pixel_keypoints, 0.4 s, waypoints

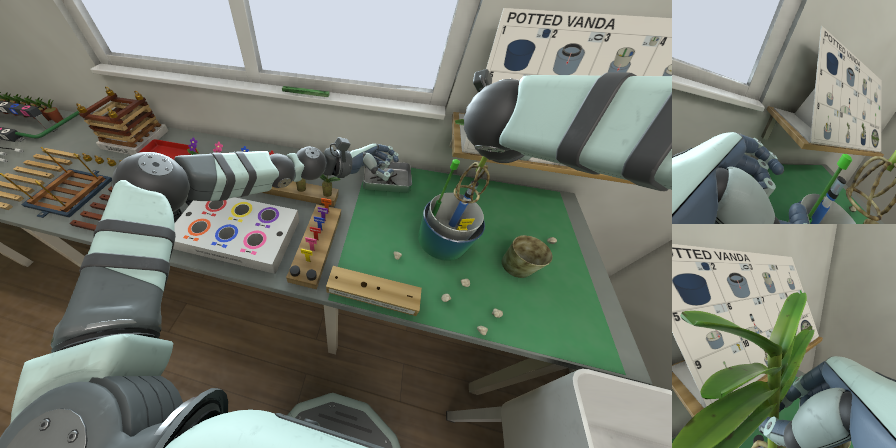R 300 -151 512, -4 -11 99, 100 -5 3, 1, tips 13 29 104, 13 48 105, 5 38 54, -8 36 47. L 140 -131 621, 90 44 -2, -37 73 -58, 21, tips 14 -16 90, 14 -62 92, 5 -37 63, -8 -34 56. Base. Head 15 51. Camera 1445, 0 -62 -78

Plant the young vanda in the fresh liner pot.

R701364523650385518657385517t501503499i500497499m500499503r500499503 L513381500t500501500i501500500m500500500r500500500 B500500500
